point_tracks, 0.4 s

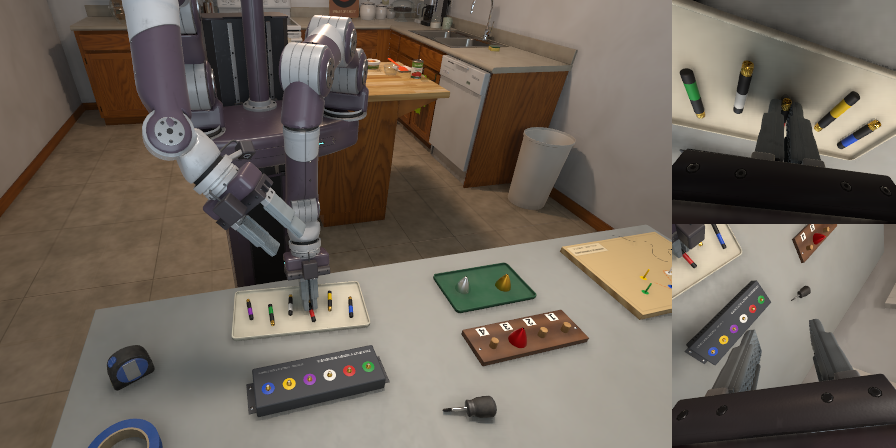R -83 21 617, 67 65 37, 73 -49 -47, 52. L -60 181 880, 5 96 28, 96 -13 25, 9. Camera 672, 3 -82 -57
0: (225.0, 184.8, 0.573)
1: (268.3, 246.3, 0.634)
2: (298.5, 224.8, 0.600)
10: (304.8, 252.7, 0.847)
11: (314.8, 300.9, 0.883)
12: (302.6, 303.1, 0.876)

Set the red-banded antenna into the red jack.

0: (229.8, 188.2, 0.576)
1: (276.9, 247.4, 0.629)
2: (301.0, 227.1, 0.608)
10: (310.1, 242.6, 0.833)
11: (315.9, 294.7, 0.858)
12: (307.0, 295.4, 0.854)
